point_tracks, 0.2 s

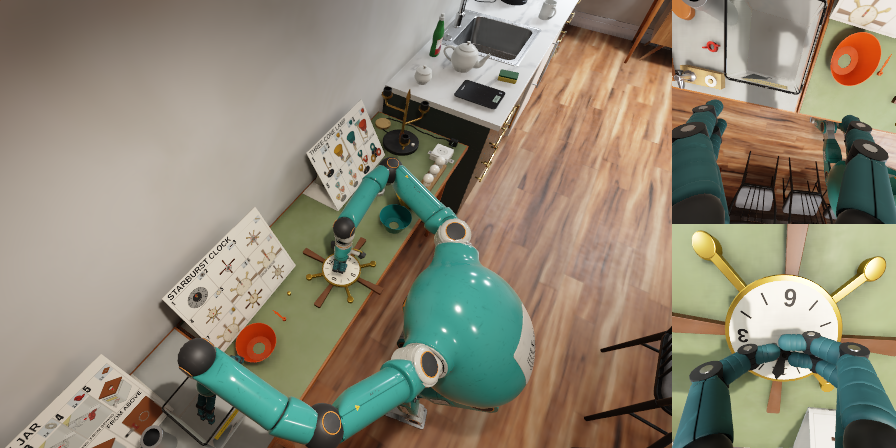R 26 157 1449, 0 61 79, -37 74 -57, 3, tips 0 -13 130, 12 3 128, -12 11 132. L -278 407 955, 0 60 80, 39 -73 56, 126, tips 0 75 145, 12 -74 147, -12 -74 147. Base. Camera 1298, 0 -60 -80
0: (342.4, 246.7, 1.354)
1: (343.0, 262.2, 1.456)
2: (340.8, 267.0, 1.443)
3: (0.000, -0.013, 0.130)
4: (0.012, 0.003, 0.128)
5: (-0.012, 0.011, 0.132)
10: (210.7, 372.6, 0.859)
11: (238.9, 359.4, 0.995)
12: (206.2, 416.5, 0.914)
13: (0.000, 0.075, 0.145)
14: (0.012, -0.074, 0.147)
15: (-0.012, -0.074, 0.147)
base: (0.000, 0.000, 0.000)

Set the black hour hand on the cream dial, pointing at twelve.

0: (342.4, 247.2, 1.356)
1: (342.8, 262.9, 1.457)
2: (340.9, 267.1, 1.446)
3: (0.000, -0.007, 0.126)
4: (0.012, 0.004, 0.127)
5: (-0.012, 0.001, 0.126)
10: (210.9, 372.6, 0.859)
11: (239.0, 359.4, 0.995)
12: (206.3, 416.5, 0.914)
